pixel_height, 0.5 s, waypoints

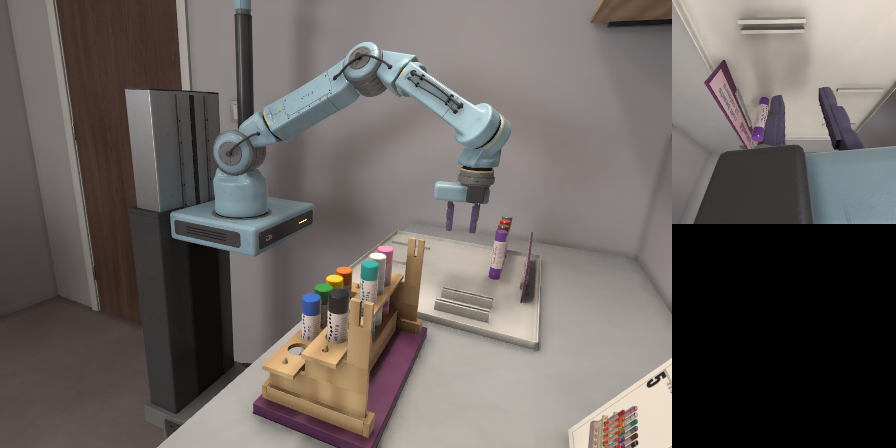R 284 229 789, 1 100 0, -96 1 26, 35. Base. Camera 382, 1 28 96, 100 -4 0

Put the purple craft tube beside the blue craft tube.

R509222141500524500500 B500500500
